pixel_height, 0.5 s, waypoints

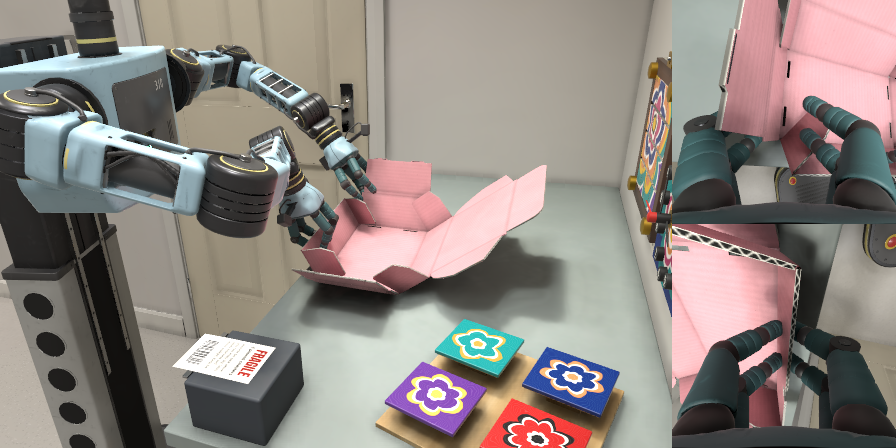R -51 466 969, 35 93 10, -90 31 32, 0, tips 19 -7 129, 19 7 129, -19 6 129, -19 -7 129. L 51 418 1126, 55 77 -33, -27 -20 -94, 37, tips 19 25 131, 19 -28 132, -19 -28 131, -19 25 131. Base. Camera 517, -2 40 91, 100 5 0

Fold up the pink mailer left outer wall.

R321241052499500501500t500509496i500482489m500480488r500518491 L358202094531543481463t500486496i500525492m500524492r500478493 B500500500
